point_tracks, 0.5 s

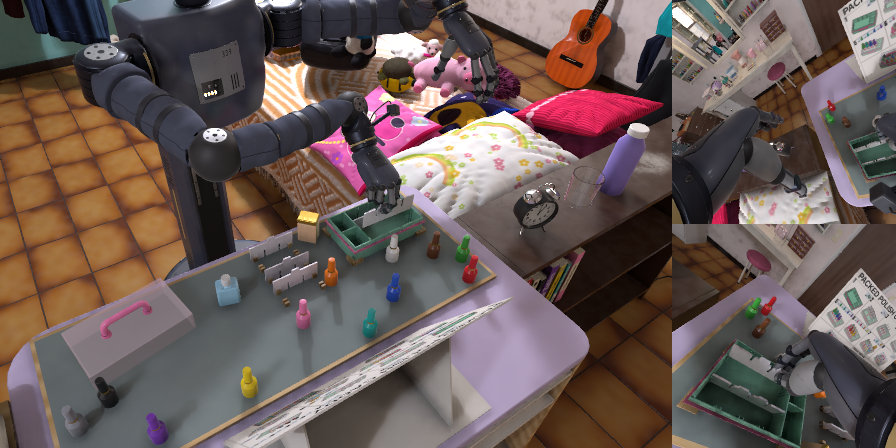R 106 -41 1113, 3 77 64, 56 52 -65, 0, tips 15 39 124, 24 53 126, 7 53 125, -10 42 56, -22 42 51. L 251 -283 1033, -3 73 68, -67 -52 53, 96, tips 15 12 123, 21 -106 124, 4 -106 125, -13 -107 122, -28 -104 102. Base. Camera 831, 3 -73 -68
0: (385.0, 158.0, 1.036)
1: (380.3, 202.0, 1.119)
2: (385.9, 206.5, 1.106)
3: (0.015, 0.039, 0.124)
4: (0.024, 0.053, 0.126)
5: (0.007, 0.053, 0.125)
6: (-0.010, 0.042, 0.056)
7: (-0.022, 0.042, 0.051)
10: (469.6, 26.5, 0.951)
11: (435.4, 74.6, 1.064)
12: (480.8, 95.7, 1.003)
13: (0.015, 0.012, 0.123)
14: (0.021, -0.106, 0.124)
15: (0.004, -0.106, 0.125)
16: (-0.013, -0.107, 0.122)
17: (-0.028, -0.104, 0.102)
base: (0.000, 0.000, 0.000)

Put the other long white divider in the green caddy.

0: (386.7, 159.3, 1.043)
1: (381.0, 203.4, 1.125)
2: (386.6, 207.8, 1.112)
3: (0.016, 0.048, 0.121)
4: (0.023, 0.049, 0.124)
5: (0.006, 0.049, 0.123)
6: (-0.011, 0.042, 0.056)
10: (469.6, 26.6, 0.951)
11: (435.4, 74.7, 1.064)
12: (480.8, 95.8, 1.003)
